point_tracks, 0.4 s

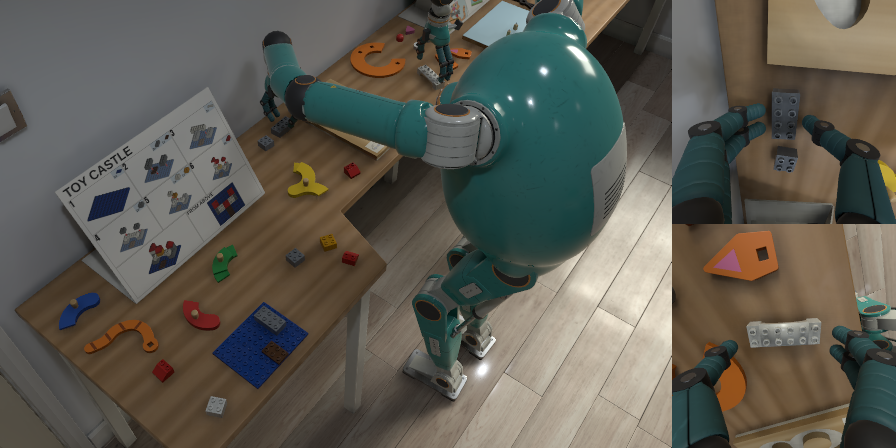R 283 -466 1875, 0 64 77, 51 66 -55, 105, tips 0 -61 146, 12 61 147, -12 61 147. L -146 -288 1743, -1 63 77, 81 46 -37, 40, tips 0 29 145, 12 -28 146, -12 -28 146. Base. Camera 1195, 1 -64 -77
0: (436.1, 29.1, 1.783)
1: (419.0, 53.8, 1.910)
2: (444.0, 76.0, 1.841)
3: (0.000, -0.061, 0.146)
4: (0.012, 0.061, 0.147)
5: (-0.012, 0.061, 0.147)
10: (279.0, 82.5, 1.650)
11: (290.1, 122.3, 1.732)
12: (273.0, 113.4, 1.754)
13: (0.000, 0.029, 0.145)
14: (0.012, -0.028, 0.146)
15: (-0.012, -0.028, 0.146)
base: (0.000, 0.000, 0.000)

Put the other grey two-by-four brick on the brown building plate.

0: (436.1, 29.1, 1.783)
1: (419.0, 53.8, 1.910)
2: (443.9, 76.0, 1.841)
4: (0.012, 0.061, 0.146)
10: (279.5, 87.6, 1.663)
11: (290.5, 126.9, 1.745)
12: (273.5, 118.0, 1.767)
